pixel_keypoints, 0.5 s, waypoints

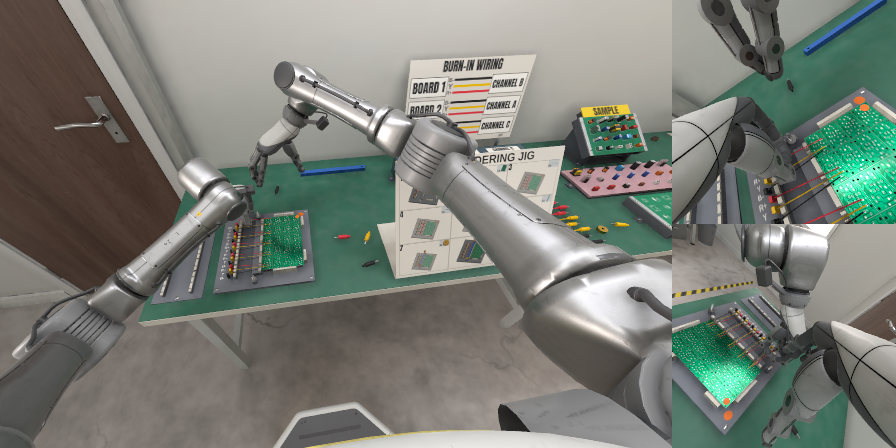R -152 -134 715, 0 67 74, -92 30 -27, 104, tips 9 -10 133, 25 112 135, 7 113 135, -11 113 131. L -250 -14 764, 12 74 66, 11 65 -75, 0, tips 19 -46 122, 20 -55 123, 7 -47 76, -11 -45 67. Base. Camera 597, 0 -66 -75

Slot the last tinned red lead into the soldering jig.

R437366500466418500422434500t500500500i500500500m500500500r500500500 L400446516415499515416492514t500496498i500504498m500500499r500500499 B500500500
